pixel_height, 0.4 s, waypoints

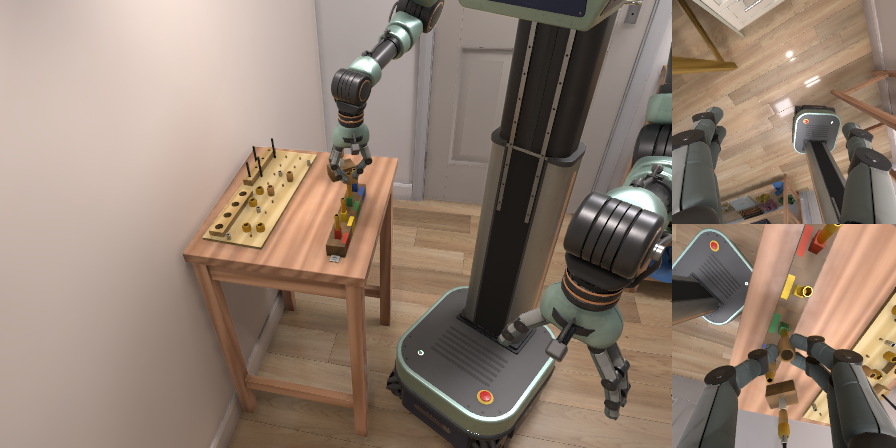R -8 718 1039, -6 100 0, -98 -6 -18, 11, tips 0 -14 145, 12 14 147, -12 13 147. L 257 581 375, 0 100 0, -72 0 69, 126, tips 0 75 145, 12 -74 147, -12 -74 147. Base. Camera 850, -4 65 76, 100 6 0

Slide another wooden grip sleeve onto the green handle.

R349184100500500500489t500505498i500496498m500497499 L557367269 B500500500
